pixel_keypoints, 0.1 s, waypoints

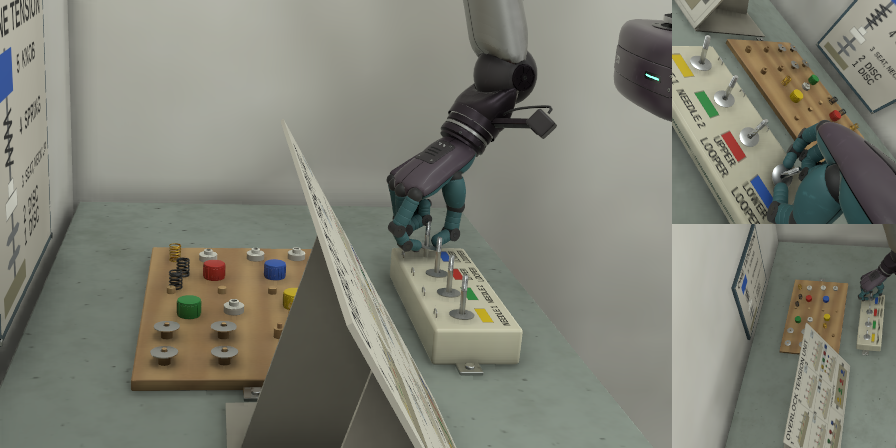R 106 33 1194, -5 95 31, -85 12 -52, 9, tips 17 30 107, 18 63 108, 6 45 63, -10 43 56, -22 42 51. Base. Camera 423, 5 -95 -30

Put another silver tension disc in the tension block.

R594407503592548501579552505t500504497i500494498m500499501r500499501l501499501 B500500500
